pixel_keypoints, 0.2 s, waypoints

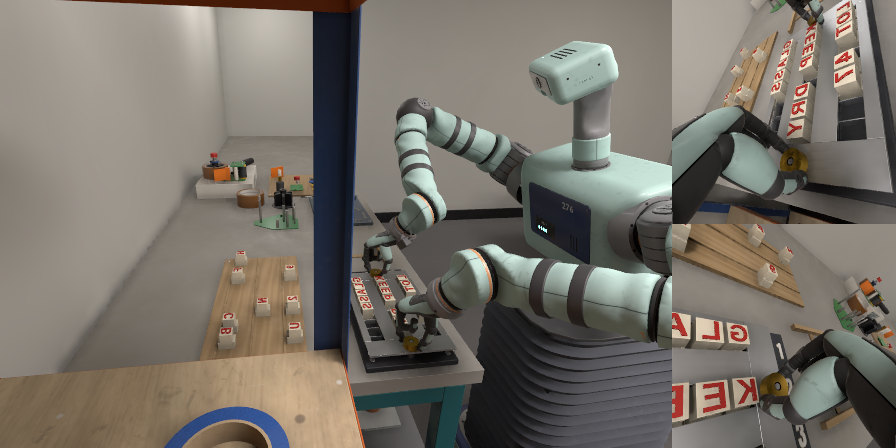R 95 112 891, -2 93 37, -79 -24 56, 12, tips 14 22 104, 13 58 105, 6 37 54. L 134 206 659, -2 93 38, 77 25 -59, 12, tips 13 -23 104, 12 -58 105, 6 -38 53. Base. Camera 470, 2 -93 -37

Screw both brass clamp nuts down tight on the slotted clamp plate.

R542499499547571503531567497t500498500i500501500m500499501 L582584501586678505565669496t500503500i501498500m500500500
